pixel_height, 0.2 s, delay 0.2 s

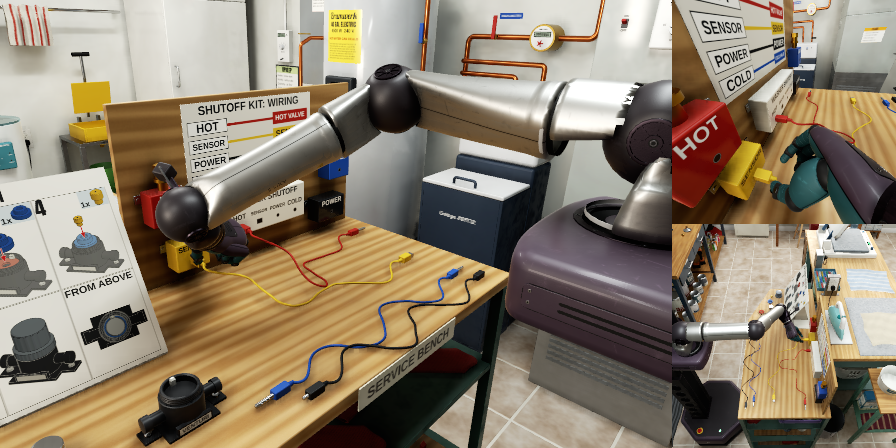R -227 389 808, -45 77 45, 70 -1 72, 16, tips 14 25 124, 15 69 126, 7 44 68, -10 40 60, -22 40 55. Base. Camera 467, 1 37 93, 100 -2 0

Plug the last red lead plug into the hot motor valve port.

R267233108502527501499t500500501i500499500m500500505r500500504l500500503 B500500500
